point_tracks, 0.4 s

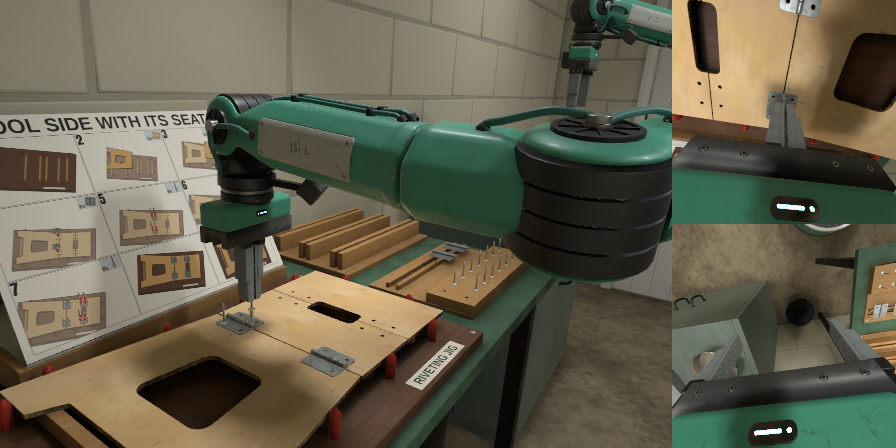R 579 -294 1169, -3 96 27, -59 20 -78, 110. L -111 84 626, -3 96 28, -59 21 -78, 1. Base. Camera 338, 4 -96 -27
0: (584.6, 47.8, 1.136)
1: (581.2, 100.6, 1.220)
2: (570.3, 100.9, 1.118)
10: (246.5, 197.6, 0.592)
11: (242.5, 291.2, 0.618)
12: (254.4, 286.1, 0.634)
base: (0.000, 0.000, 0.000)

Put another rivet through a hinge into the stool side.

0: (584.7, 47.7, 1.136)
1: (581.2, 100.5, 1.220)
2: (570.4, 100.8, 1.118)
10: (234.2, 198.3, 0.586)
11: (230.0, 292.7, 0.611)
12: (241.9, 287.8, 0.627)
